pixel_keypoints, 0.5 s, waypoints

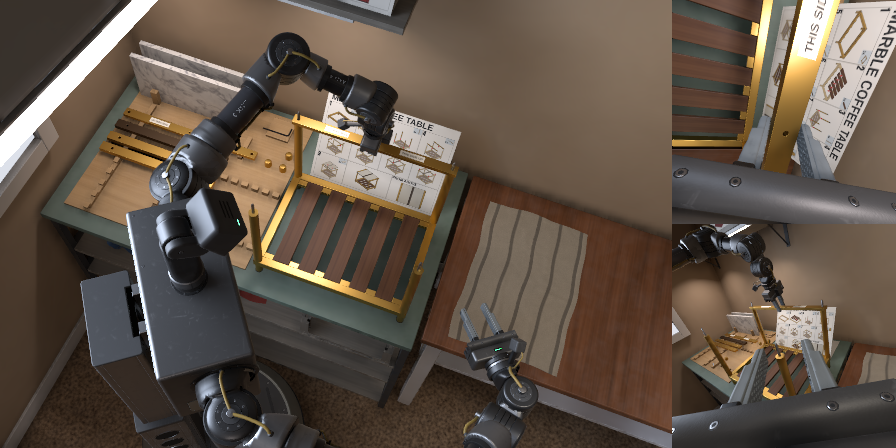R 307 195 1479, -29 -77 57, 96 -22 19, 40. L 106 -220 1849, 3 22 97, 34 -92 20, 32. Base. Camera 1849, 5 -49 -87

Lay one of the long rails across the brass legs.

R660701500 L538357499541365500533395499
